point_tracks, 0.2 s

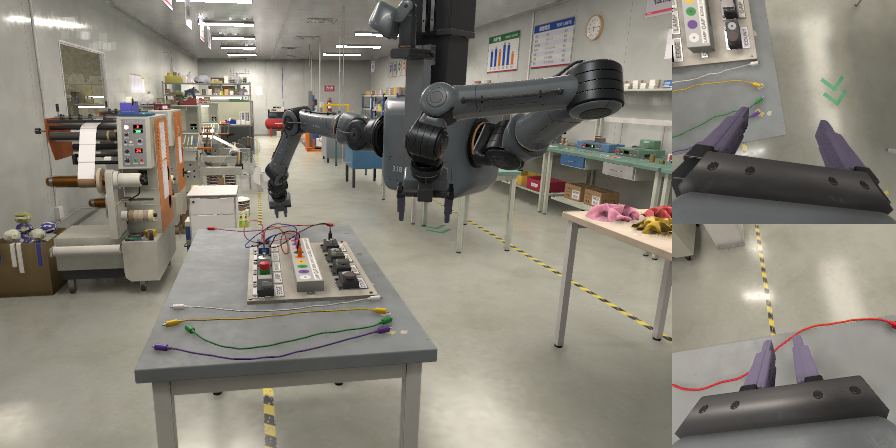R -249 -47 2299, -2 57 82, 99 -11 10, 27. L 207 -22 1188, 8 72 69, 98 5 -17, 94. Base. Camera 1408, 1 -97 -24
0: (278.4, 196.5, 2.201)
1: (275.1, 213.3, 2.297)
2: (285.4, 212.2, 2.301)
10: (425.1, 173.1, 1.106)
11: (448.0, 214.5, 1.179)
12: (398.7, 212.4, 1.198)
base: (0.000, 0.000, 0.000)

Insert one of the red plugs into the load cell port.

0: (278.9, 201.1, 2.217)
1: (275.7, 215.3, 2.320)
2: (286.0, 214.9, 2.322)
10: (425.0, 173.1, 1.106)
11: (447.9, 214.5, 1.179)
12: (398.7, 212.4, 1.198)
